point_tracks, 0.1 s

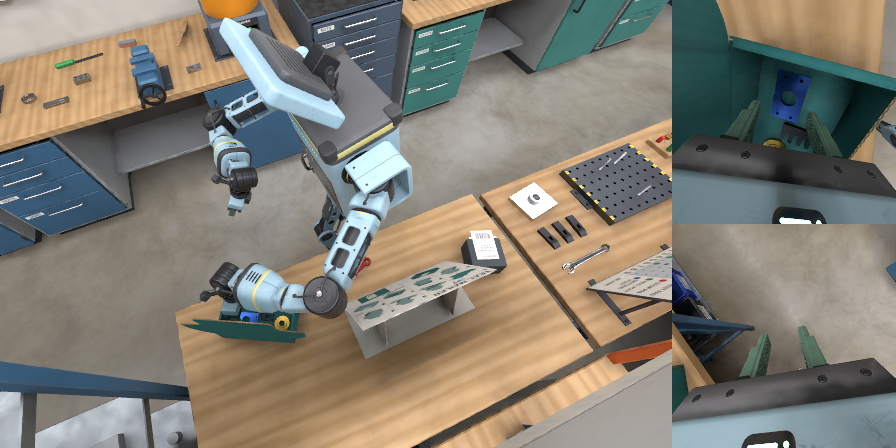R -387 -61 1227, -43 42 80, 2 -88 48, 40. L -311 299 1087, 2 69 72, 9 -72 69, 63. Base. Camera 1151, -4 -49 -87
0: (238.0, 190.8, 1.131)
1: (230.6, 213.7, 1.213)
2: (233.4, 200.1, 1.242)
10: (232.9, 293.6, 1.001)
11: (245.2, 301.7, 1.116)
12: (238.0, 324.6, 1.059)
base: (0.000, 0.000, 0.000)

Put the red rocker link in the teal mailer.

0: (238.0, 190.8, 1.132)
1: (230.7, 213.7, 1.213)
2: (233.4, 200.1, 1.242)
10: (229.6, 287.9, 0.965)
11: (242.7, 296.8, 1.081)
12: (235.2, 320.2, 1.023)
